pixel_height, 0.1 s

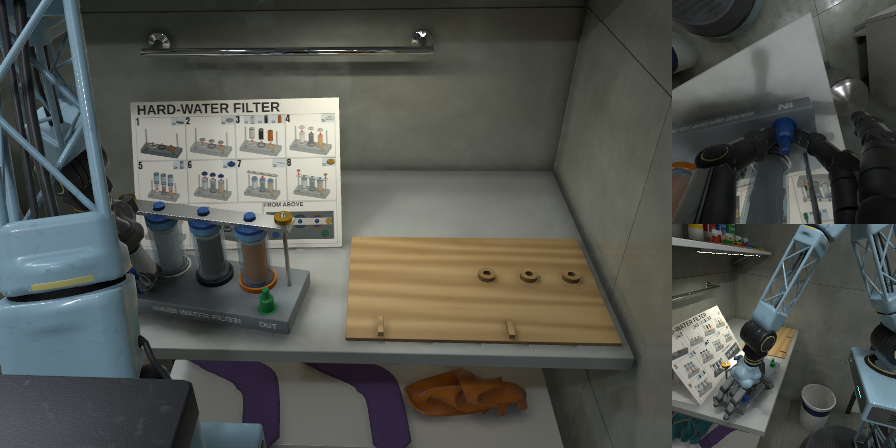R -382 722 860, 10 98 18, -86 -1 51, 16, tips 0 -20 174, 30 95 176, 0 19 177, -30 94 176. Base. Camera 780, -2 58 82, 100 3 0

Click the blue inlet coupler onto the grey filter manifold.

R135278058500500500485t500520492i500500500m500466483r500499500 B500500500
